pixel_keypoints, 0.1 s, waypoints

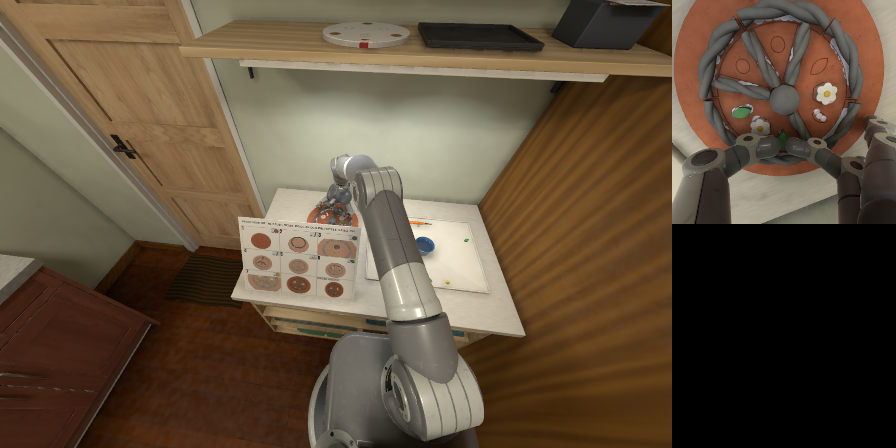R 14 -56 1101, -4 61 80, -80 -49 33, 6, tips 0 -17 158, 30 107 170, 0 12 160, -30 109 169. Base. Camera 1701, 0 -63 -77

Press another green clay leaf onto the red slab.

R503456500505484498499479502t500496500i500501500m500504500r500500501
